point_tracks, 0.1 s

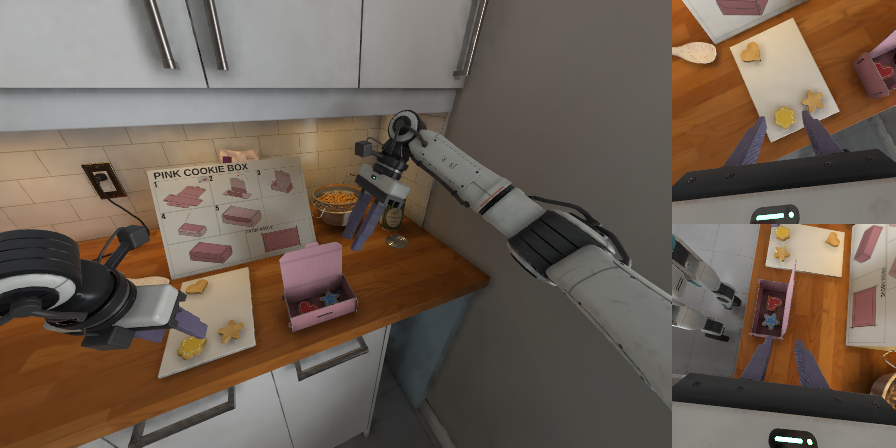R 39 36 529, -39 85 34, -36 -48 80, 40. L -287 199 410, -3 60 80, 100 -5 7, 65. Base. Camera 455, 0 -86 -52
0: (374.6, 192.7, 0.488)
1: (357.1, 245.6, 0.505)
2: (346.5, 231.9, 0.553)
10: (132.9, 313.1, 0.314)
11: (202.2, 329.5, 0.413)
12: (153.6, 333.3, 0.407)
base: (0.000, 0.000, 0.000)

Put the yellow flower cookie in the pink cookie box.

0: (374.6, 192.7, 0.488)
1: (357.1, 245.5, 0.505)
2: (346.4, 231.9, 0.553)
10: (134.3, 313.4, 0.316)
11: (200.9, 329.8, 0.415)
12: (156.4, 333.3, 0.409)
